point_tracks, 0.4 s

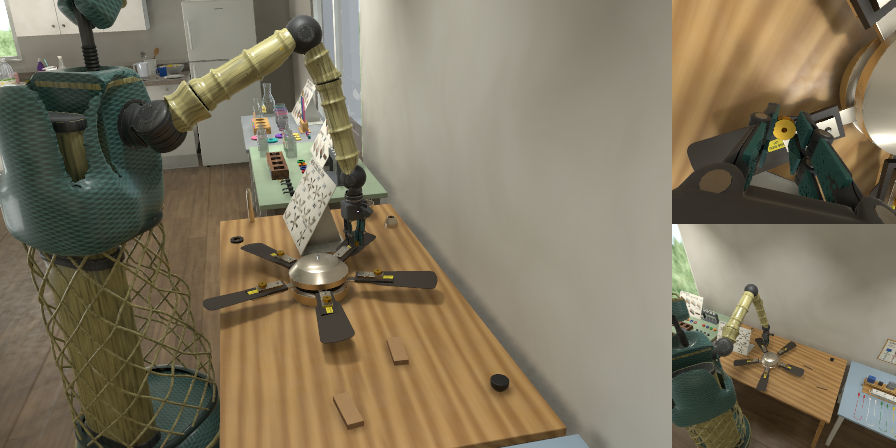R 66 56 2014, 3 92 39, -91 19 -37, 24. Base. Camera 1708, -4 -92 -39
0: (353.1, 207.0, 1.968)
1: (359.4, 237.6, 2.022)
2: (348.3, 240.1, 2.006)
base: (0.000, 0.000, 0.000)

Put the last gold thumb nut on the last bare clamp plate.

0: (344.6, 205.7, 1.980)
1: (349.9, 236.4, 2.033)
2: (341.2, 238.4, 2.020)
